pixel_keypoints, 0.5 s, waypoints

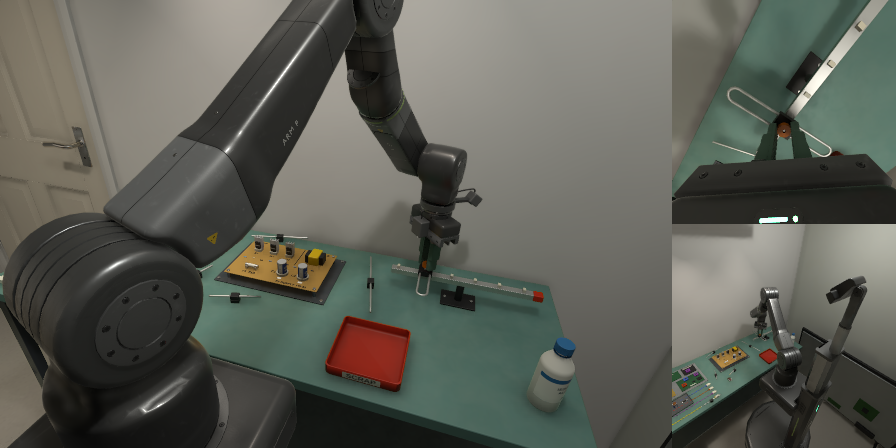R 203 83 836, -3 88 48, 38 45 -81, 18. Base. Camera 549, 3 -88 -47

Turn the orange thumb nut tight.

R598482499593550492586558504 B500500500
